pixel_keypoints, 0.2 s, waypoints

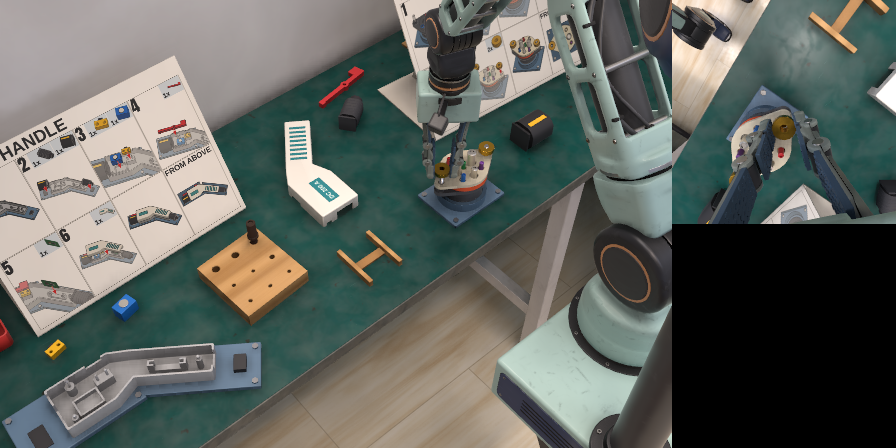R 179 -100 1381, 4 65 76, -100 2 4, 25. Base. Camera 1116, -4 -65 -76

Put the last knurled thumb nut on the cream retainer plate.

R608336503615413503592414503 B500500500
